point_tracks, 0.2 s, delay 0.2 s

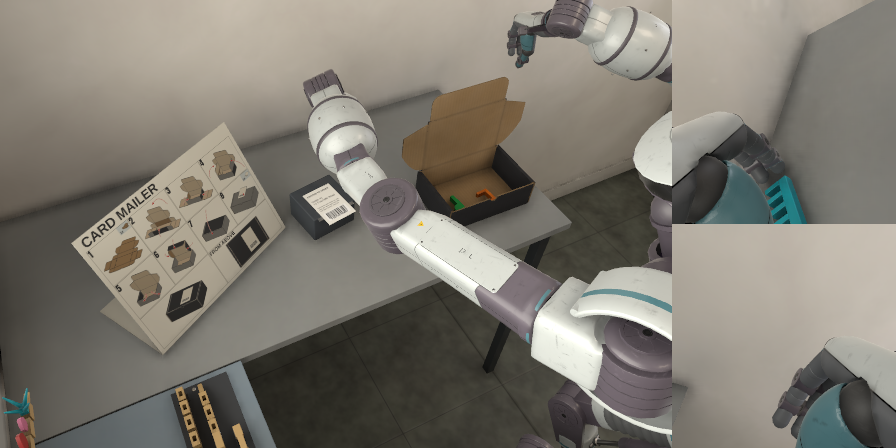R 489 -454 1564, -2 52 85, -12 -85 52, 24, tips 22 36 153, 30 80 154, 5 81 154. L 9 -257 1641, -14 61 78, -42 68 -60, 110, tips 21 7 153, 30 -123 155, 5 -123 155. Base. Camera 1081, 0 -66 -75
0: (530.3, 17.6, 1.461)
1: (519.2, 60.2, 1.552)
2: (514.4, 48.7, 1.575)
3: (0.022, 0.036, 0.153)
4: (0.030, 0.080, 0.154)
5: (0.005, 0.081, 0.154)
10: (344.5, 99.0, 1.547)
11: (328.3, 145.7, 1.602)
12: (347.6, 118.7, 1.680)
13: (0.021, 0.007, 0.153)
14: (0.030, -0.123, 0.155)
15: (0.005, -0.123, 0.155)
base: (0.000, 0.000, 0.000)

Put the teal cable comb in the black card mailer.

0: (530.4, 17.6, 1.461)
1: (519.2, 60.2, 1.552)
2: (514.4, 48.7, 1.575)
3: (0.021, 0.035, 0.153)
10: (344.6, 100.6, 1.550)
11: (328.7, 146.6, 1.607)
12: (347.2, 120.5, 1.682)
13: (0.021, 0.004, 0.153)
14: (0.030, -0.120, 0.155)
15: (0.005, -0.120, 0.155)
